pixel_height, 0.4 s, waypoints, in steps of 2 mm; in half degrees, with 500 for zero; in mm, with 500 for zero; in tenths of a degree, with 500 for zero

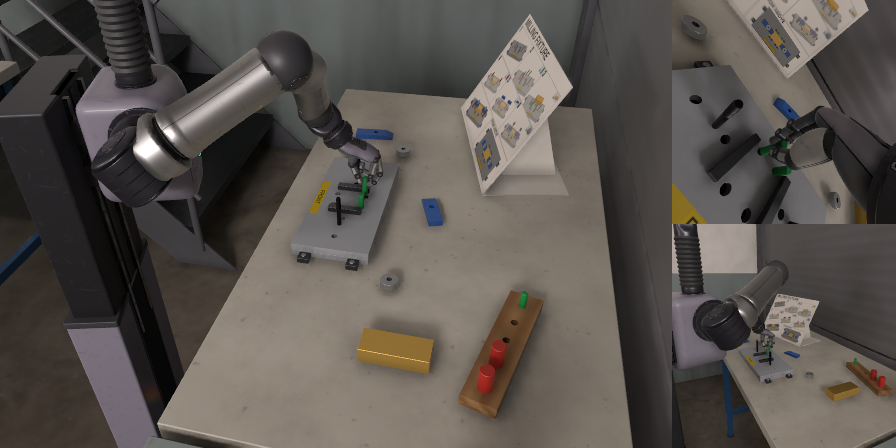R 35 748 1126, 0 100 0, 100 0 -8, 2, tips 12 31 104, 20 43 105, 4 48 105, -8 36 46. Base. Camera 1700, -2 61 79, 100 4 0

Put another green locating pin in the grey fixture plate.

R365183470500499500498t500515494i498495498m500489494r500499501 B500500500
